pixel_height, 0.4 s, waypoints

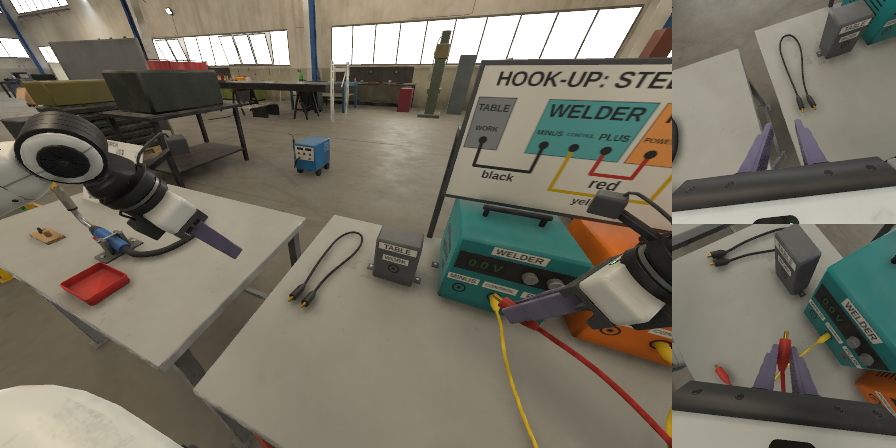R 307 333 226, -19 91 37, 90 1 43, 21. L -224 297 351, 27 88 40, 82 0 -57, 40. Base. Head 26 35. Camera 527, 0 57 82, 100 0 0

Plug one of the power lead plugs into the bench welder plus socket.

R568322172499555499480 L225246230 B500500500
